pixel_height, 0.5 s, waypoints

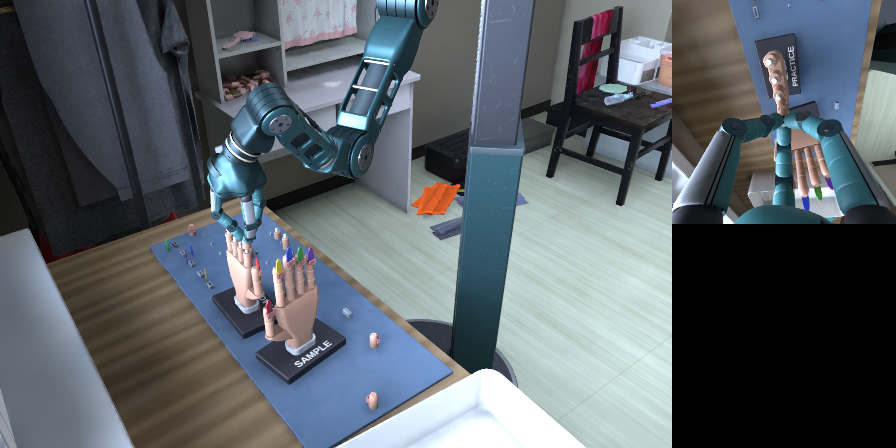R -182 572 888, 1 100 0, 100 -1 -9, 3, tips 0 -10 151, 8 5 152, -8 5 152. Base. Camera 783, -2 53 85, 100 4 0

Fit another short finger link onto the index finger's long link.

R246237201500500500497t500507496i490495494m510494494 B500500500
